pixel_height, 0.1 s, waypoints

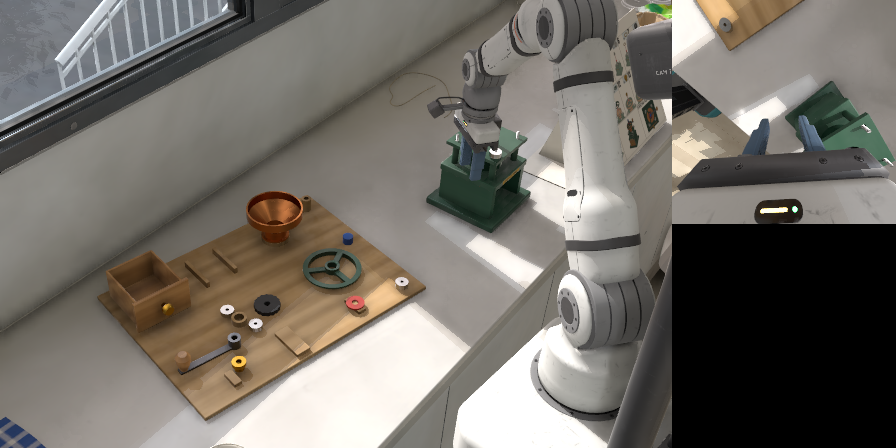R 285 1042 1451, -1 100 1, -27 -1 96, 42. Base. Camera 1233, 1 64 77, 100 -2 0

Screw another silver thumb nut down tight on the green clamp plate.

R457183172499456500500 B500500500
